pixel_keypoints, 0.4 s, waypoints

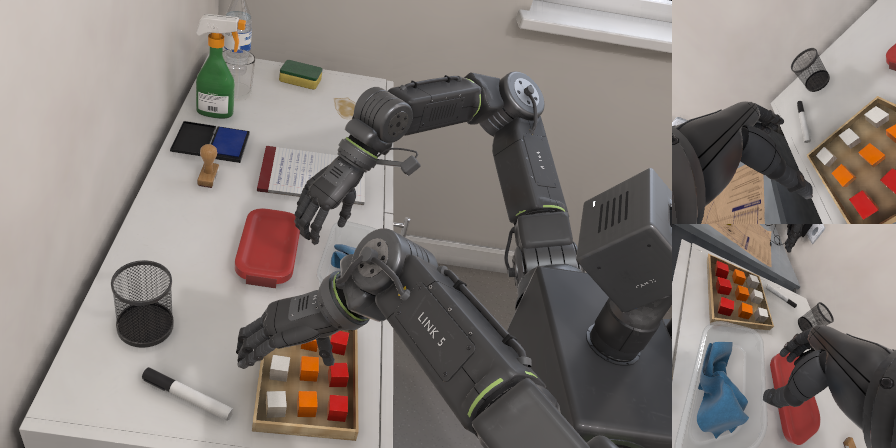R -13 8 1034, -14 75 65, -71 38 -59, 50, tips 12 8 104, 18 71 105, 3 71 105, -10 71 102, -23 73 92. L -58 157 780, -13 76 64, 99 15 3, 81, tips 13 10 103, 18 -89 104, 3 -90 105, -11 -90 102, -24 -88 86. Camera 1531, 14 -75 -64

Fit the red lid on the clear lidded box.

R476407504490489500443502509t500490500i500510500m500509500r500509500l500509497 L461588499492699500411682500
